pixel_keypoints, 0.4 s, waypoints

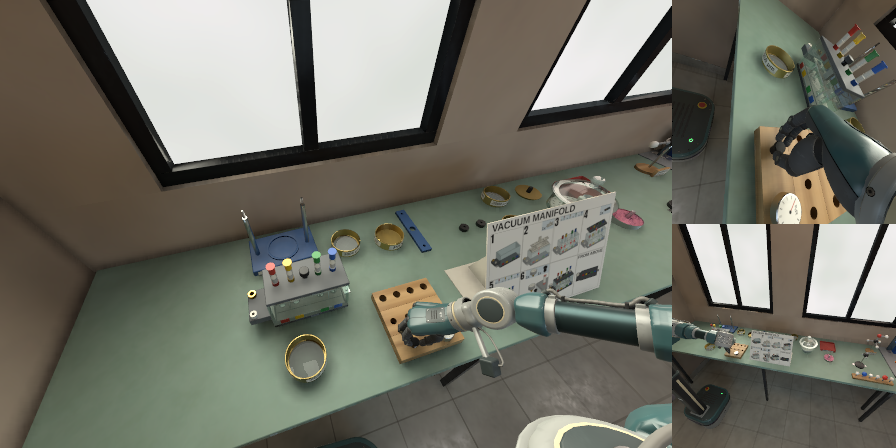R 197 285 615, 0 70 71, -97 -16 17, 13, tips 16 33 124, 23 62 125, 6 61 125, -10 40 65, -21 39 59. Base. Head -12 46. Camera 702, 0 -69 -72

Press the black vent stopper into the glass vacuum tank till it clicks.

R592639490584671493575668490t502520492i499491497m499490496r500500496l501501496 B500500500
